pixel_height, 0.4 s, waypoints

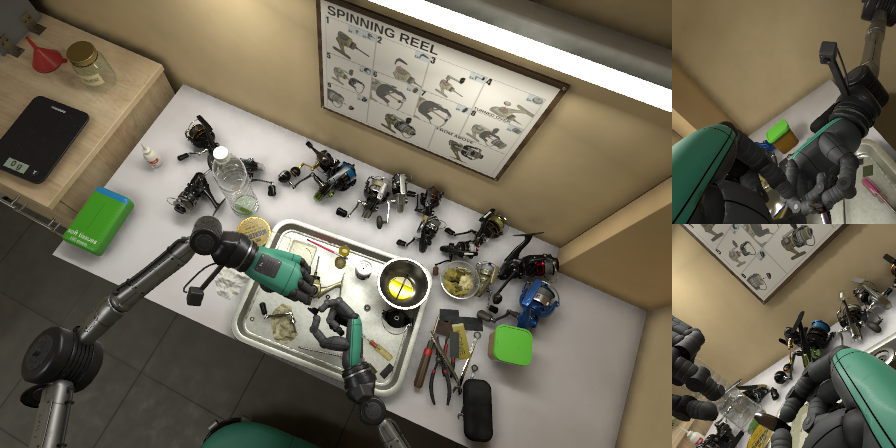R -39 904 160, -84 10 53, 53 -3 85, 1, tips 18 34 106, 19 56 108, 7 44 67, -10 41 60, -22 41 54. L -67 843 173, 36 92 -17, -86 39 34, 5, tips 15 -32 125, 16 -61 125, 6 -44 75, -10 -40 66, -21 -39 59. Base. Camera 1039, 0 93 36, 100 0 0

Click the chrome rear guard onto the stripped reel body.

R334322141497495507499t500503498i500497498m500500500r500500500l501500500 L299298197500500500501t500500500i500500500m500500500r500500500l499500500 B500500500
